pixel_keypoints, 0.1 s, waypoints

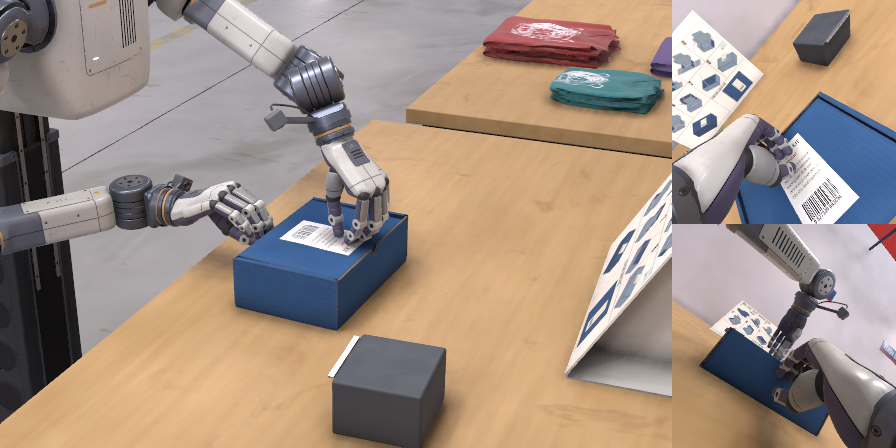R -116 17 1718, 76 65 -5, 53 -66 -53, 14, tips 15 32 124, 21 61 125, 4 61 125, -12 62 121, -28 64 109. L 16 13 1638, -12 88 45, -74 -38 55, 10, tips 15 -33 125, 21 -57 125, 4 -58 124, -13 -60 122, -28 -62 110. Base. Camera 1571, 0 -91 -41

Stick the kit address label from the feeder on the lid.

R370452503421538502434514501t500500500i500499500m500499500r500499500l500499500 L519408502500510503518523501t500499500i501498501m500499501r500500500l500500500 B500500499
